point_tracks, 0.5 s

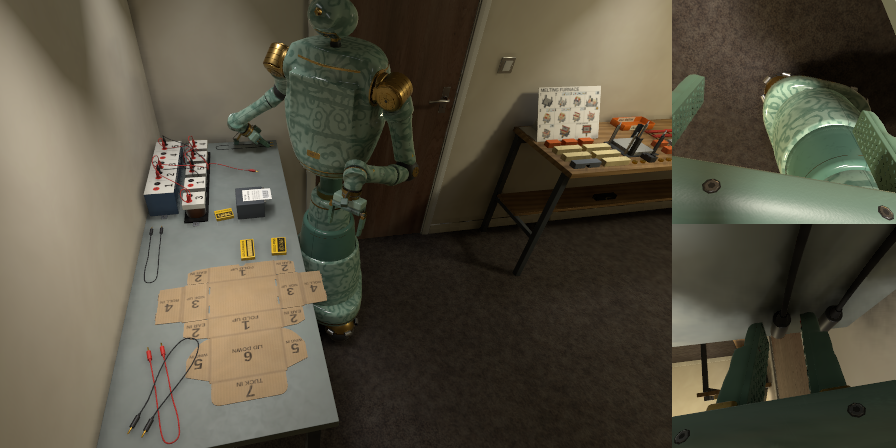R -362 -417 2072, 59 36 73, -48 -57 67, 25. L 30 7 1432, -17 85 50, -84 -38 37, 110. Base. Camera 1036, 6 -77 -64
0: (248.2, 130.8, 1.984)
1: (267.0, 144.9, 2.057)
2: (263.8, 141.1, 2.087)
10: (349.6, 195.5, 1.373)
11: (328.3, 218.3, 1.457)
12: (359.1, 232.1, 1.408)
base: (0.000, 0.000, 0.000)

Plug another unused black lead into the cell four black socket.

0: (248.5, 131.5, 1.987)
1: (267.0, 145.6, 2.060)
2: (263.9, 141.8, 2.090)
10: (349.5, 195.5, 1.373)
11: (328.3, 218.2, 1.457)
12: (359.1, 232.1, 1.408)
